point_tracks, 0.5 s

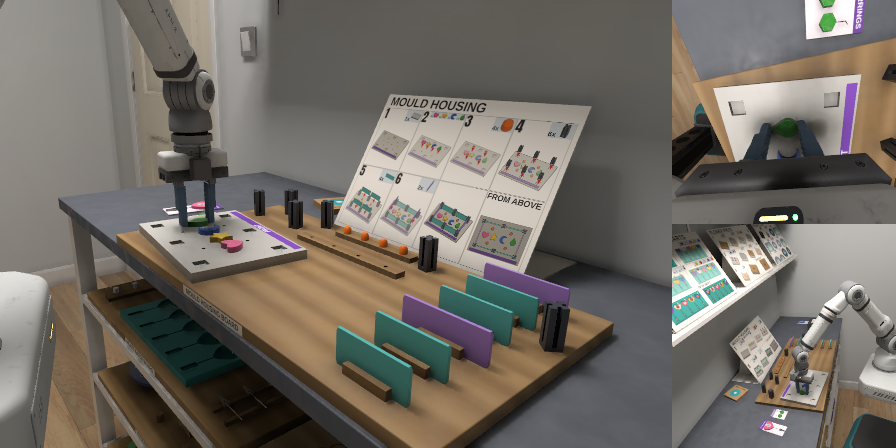R -253 -12 915, -2 96 29, 82 -15 55, 38. Camera 305, 2 -96 -29
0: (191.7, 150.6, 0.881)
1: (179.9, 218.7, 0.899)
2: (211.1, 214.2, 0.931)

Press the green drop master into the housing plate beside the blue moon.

0: (191.9, 151.2, 0.881)
1: (175.8, 220.0, 0.896)
2: (215.1, 214.3, 0.936)
